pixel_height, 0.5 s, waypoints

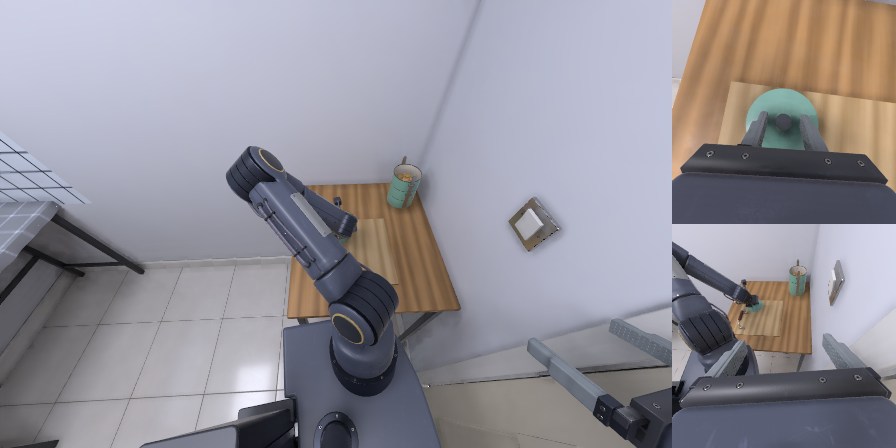R 309 311 52, -13 59 79, 98 -3 19, 110. L 12 733 537, -6 83 56, 99 0 10, 46. Base. Head 80 53. Camera 775, 0 80 60, 100 0 0

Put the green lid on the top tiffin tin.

R582340463500500500500 L338227042500500500460 B500500499 E499500
